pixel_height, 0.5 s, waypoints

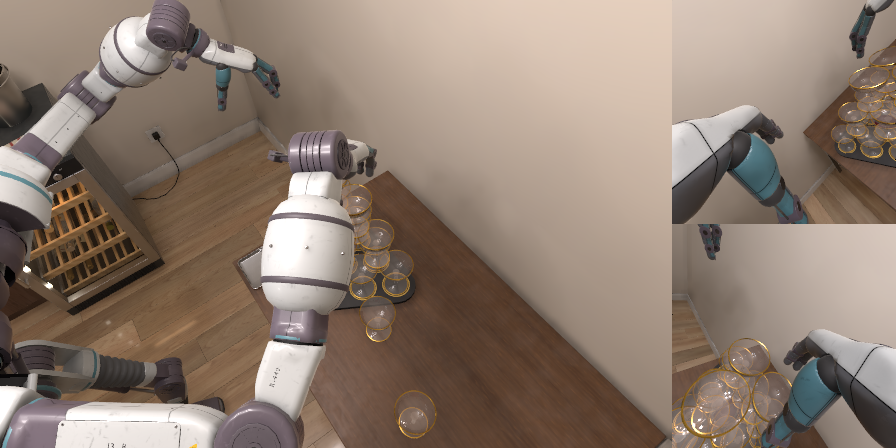R -48 748 622, 1 100 -1, 45 1 89, 111, tips 22 -8 153, 30 123 155, 6 123 154. L -306 718 927, 0 100 0, -96 0 -29, 119, tips 21 13 152, 30 -130 154, 6 -130 154. Camera 1123, -9 81 58, 99 11 0

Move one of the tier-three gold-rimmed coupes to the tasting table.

R351199336501499500499t500500500i500500500m500500500 L247097406500500500500
